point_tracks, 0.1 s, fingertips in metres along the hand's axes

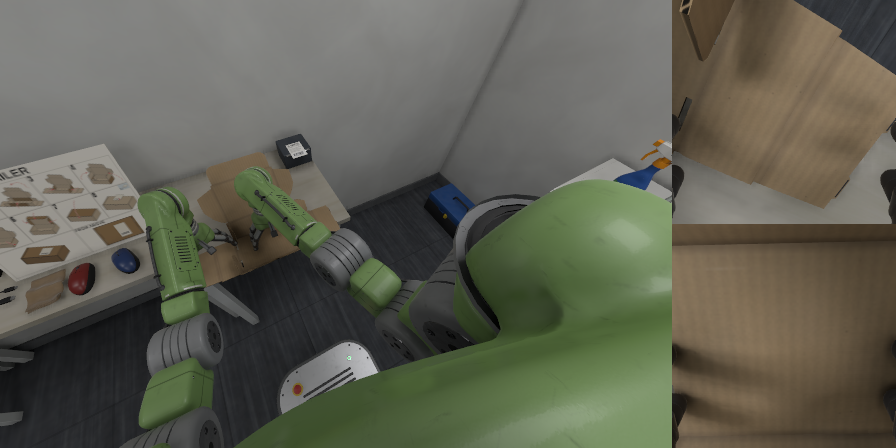R -210 37 806, 0 55 83, -89 38 -25, 126, tips 18 -74 147, 18 74 146, -18 74 146, -18 -74 146. L -392 101 739, -1 56 83, -59 67 -46, 126, tips 18 74 147, 18 -72 147, -18 -74 146, -18 74 147. Base. Camera 1484, 0 -56 -83
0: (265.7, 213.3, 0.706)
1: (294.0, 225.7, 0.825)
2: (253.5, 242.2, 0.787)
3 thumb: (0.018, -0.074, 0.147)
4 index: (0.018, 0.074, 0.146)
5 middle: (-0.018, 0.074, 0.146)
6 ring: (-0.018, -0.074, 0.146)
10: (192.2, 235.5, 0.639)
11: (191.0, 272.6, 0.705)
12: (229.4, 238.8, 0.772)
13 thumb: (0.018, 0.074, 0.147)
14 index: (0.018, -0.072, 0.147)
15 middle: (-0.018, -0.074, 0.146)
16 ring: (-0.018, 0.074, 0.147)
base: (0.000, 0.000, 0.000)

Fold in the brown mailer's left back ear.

0: (266.7, 215.6, 0.713)
1: (293.6, 228.1, 0.830)
2: (256.0, 243.7, 0.795)
3 thumb: (0.018, -0.070, 0.148)
4 index: (0.018, 0.070, 0.148)
5 middle: (-0.018, 0.070, 0.148)
6 ring: (-0.018, -0.070, 0.148)
10: (197.1, 229.7, 0.653)
11: (192.9, 262.7, 0.727)
12: (236.3, 237.2, 0.778)
14 index: (0.018, -0.074, 0.147)
16 ring: (-0.018, 0.073, 0.147)
